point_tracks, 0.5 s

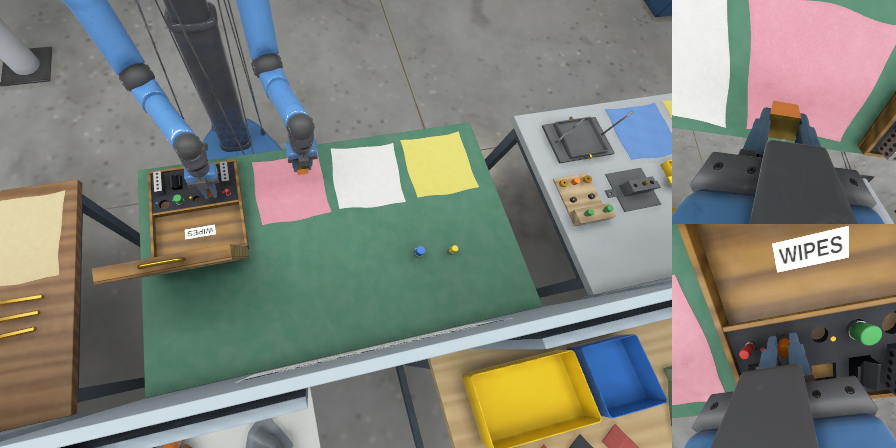R -428 -105 1189, -3 52 85, -97 18 -14, 17. L -116 -199 1192, -8 34 94, -98 17 -14, 38. Base. Camera 1166, 7 -34 -94
0: (198.6, 169.2, 1.087)
1: (214.9, 191.3, 1.191)
2: (203.9, 193.1, 1.186)
10: (300.5, 145.9, 1.080)
11: (292.7, 166.2, 1.188)
12: (309.4, 163.7, 1.196)
base: (0.000, 0.000, 0.000)

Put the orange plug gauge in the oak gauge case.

0: (199.3, 170.2, 1.094)
1: (213.0, 192.5, 1.197)
2: (207.0, 193.5, 1.195)
10: (300.4, 145.5, 1.078)
11: (294.1, 165.6, 1.188)
12: (307.9, 163.6, 1.194)
